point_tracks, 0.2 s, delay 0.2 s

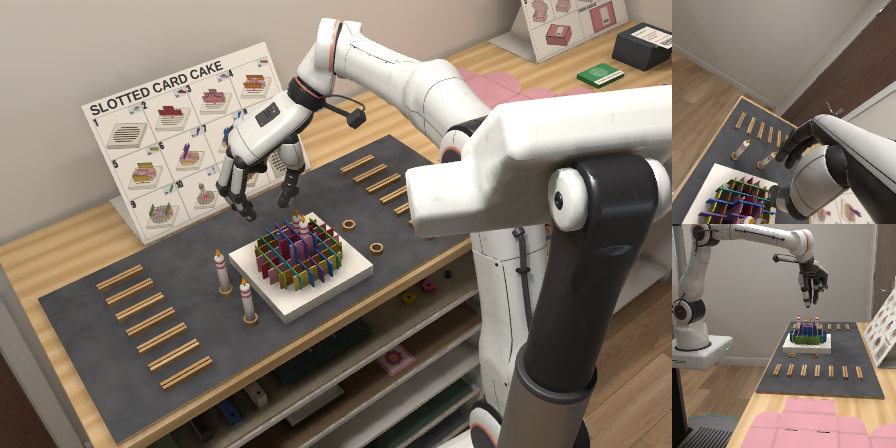R -121 -36 1135, -4 74 67, -93 22 -30, 40, tips 21 36 176, 34 97 178, 9 97 178, -14 58 91, -31 56 83. Base. Camera 914, -4 -75 -66
0: (262.4, 144.8, 1.055)
1: (281.7, 198.1, 1.144)
2: (248.1, 205.6, 1.126)
3: (0.021, 0.036, 0.176)
4: (0.034, 0.097, 0.178)
5: (0.009, 0.097, 0.178)
6: (-0.014, 0.058, 0.091)
7: (-0.031, 0.056, 0.083)
base: (0.000, 0.000, 0.000)

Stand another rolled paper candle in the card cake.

0: (220.6, 165.8, 1.052)
1: (244.7, 221.2, 1.134)
2: (209.2, 222.3, 1.130)
3: (0.021, 0.035, 0.176)
4: (0.034, 0.098, 0.178)
6: (-0.014, 0.058, 0.094)
7: (-0.031, 0.056, 0.084)
